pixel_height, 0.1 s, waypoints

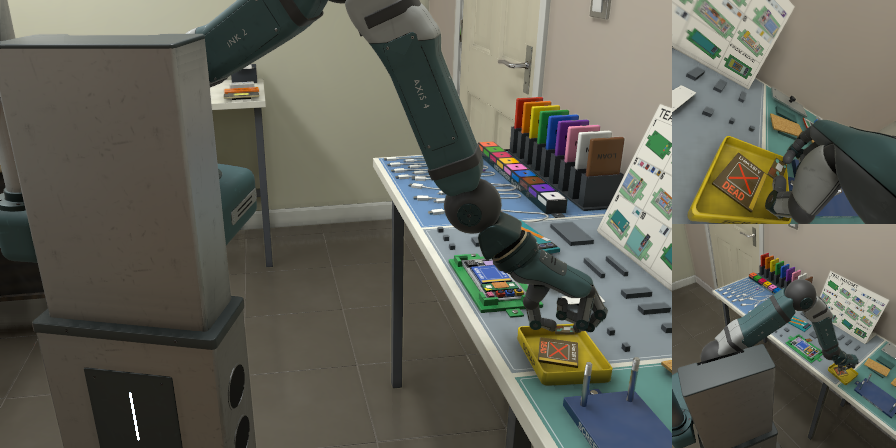R 313 515 808, 13 99 1, 93 -12 -36, 12, tips 16 28 107, 17 65 108, 6 45 62. Base. Camera 573, -1 38 92, 100 3 0

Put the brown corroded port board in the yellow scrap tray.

R572342049501499502488t500505497i501494497m500499501 B500500500
